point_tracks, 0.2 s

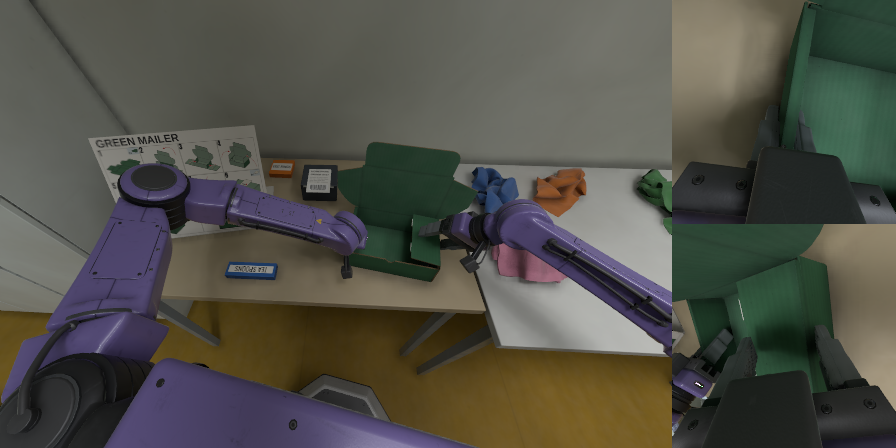R 256 37 632, -41 17 90, 83 47 29, 65. L 43 45 716, 13 12 98, 97 17 -15, 14. Base. Head 13 52. Camera 616, 0 -62 -78
0: (476.2, 230.3, 0.524)
1: (421.5, 229.5, 0.619)
2: (444.8, 244.2, 0.644)
10: (346.1, 235.2, 0.598)
11: (355.0, 239.2, 0.714)
12: (343.8, 237.1, 0.719)
base: (0.000, 0.000, 0.000)
head: (0.233, 0.901)

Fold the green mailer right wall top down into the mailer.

0: (465.7, 239.6, 0.534)
1: (418.4, 236.6, 0.641)
2: (441.8, 248.3, 0.656)
10: (346.2, 237.1, 0.603)
11: (354.1, 239.9, 0.720)
12: (344.4, 238.1, 0.724)
